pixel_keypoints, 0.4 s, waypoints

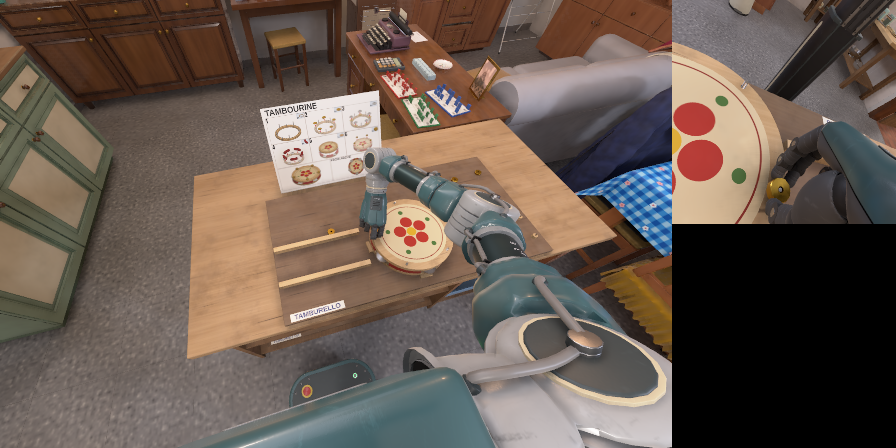R 126 18 799, 0 54 84, -10 84 -54, 17, tips 15 31 124, 23 63 125, 6 63 125, -10 40 63, -21 39 58. Base. Camera 763, 0 -54 -84

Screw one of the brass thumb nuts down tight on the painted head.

R544474497541505489535509506t502519493i499492497m500490496r500500496l501501496
